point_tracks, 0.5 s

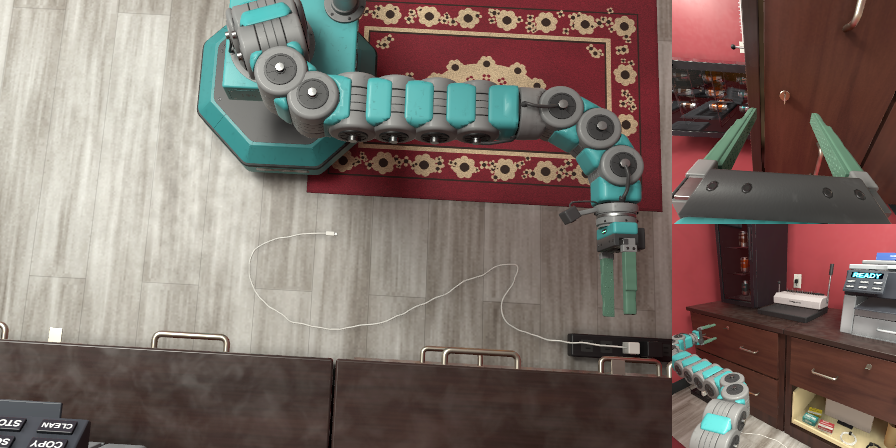R 465 139 1095, -4 98 -17, 3 17 98, 80. Camera 1780, 0 -17 -99
0: (615.7, 235.5, 1.116)
1: (630.1, 305.9, 1.046)
2: (606.5, 308.9, 1.144)

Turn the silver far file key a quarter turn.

0: (614.3, 219.9, 1.121)
1: (627.8, 289.0, 1.052)
2: (604.6, 293.2, 1.150)
